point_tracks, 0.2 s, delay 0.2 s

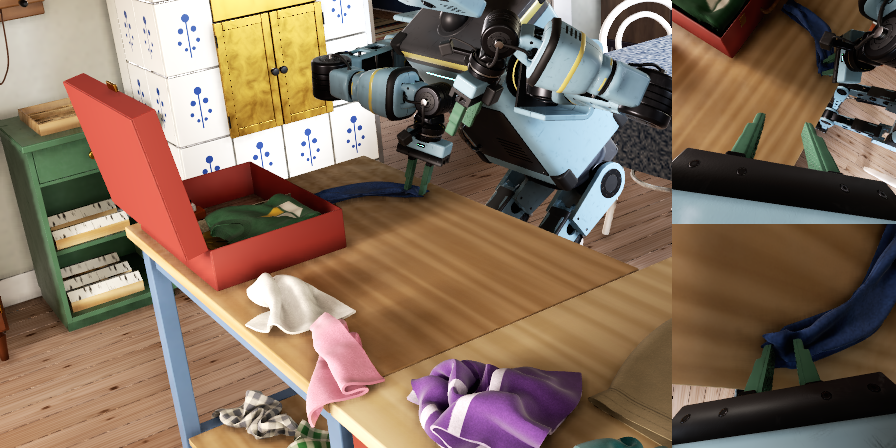R 180 -84 2195, -17 89 42, -86 -34 38, 26. L 242 -195 1896, -27 72 64, 64 -36 68, 49. Base. Camera 791, -11 -92 -38
0: (425.8, 136.2, 2.145)
1: (423.7, 188.9, 2.187)
2: (405.7, 182.3, 2.204)
10: (482.1, 72.4, 1.820)
11: (469.1, 117.6, 1.920)
12: (449.5, 128.0, 1.873)
base: (0.000, 0.000, 0.000)

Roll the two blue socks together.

0: (426.7, 140.3, 2.147)
1: (418.2, 191.0, 2.195)
2: (405.3, 185.0, 2.207)
10: (481.7, 72.5, 1.819)
11: (468.7, 117.7, 1.920)
12: (449.2, 128.2, 1.873)
